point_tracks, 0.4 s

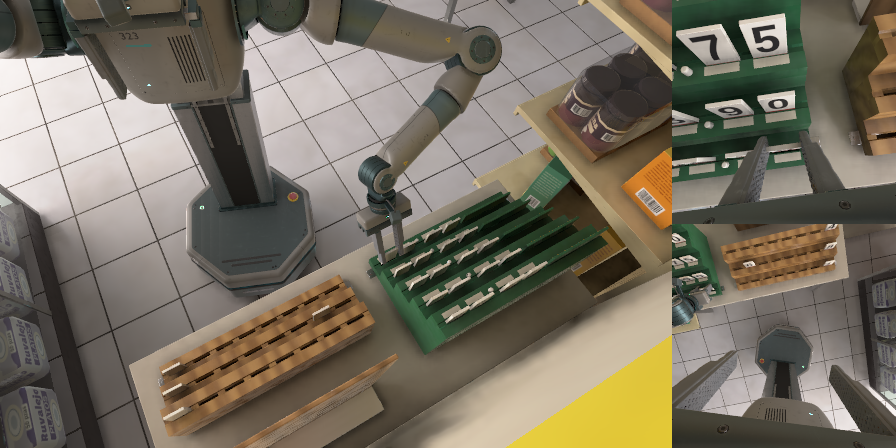R -260 -215 659, -2 43 90, -99 12 -7, 128. L 146 79 1138, 20 73 65, -88 43 -22, 43. Base. Camera 1150, 1 -43 -90
0: (134.0, 15.5, 0.551)
1: (214.6, 78.3, 0.665)
2: (116.3, 87.8, 0.654)
10: (384.3, 219.4, 1.060)
11: (379.8, 258.1, 1.131)
12: (400.0, 247.6, 1.145)
base: (0.000, 0.000, 0.000)

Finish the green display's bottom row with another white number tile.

0: (133.8, 15.4, 0.551)
1: (214.5, 78.3, 0.665)
2: (116.3, 87.8, 0.654)
10: (384.0, 220.4, 1.067)
11: (381.1, 258.0, 1.139)
12: (398.0, 249.3, 1.150)
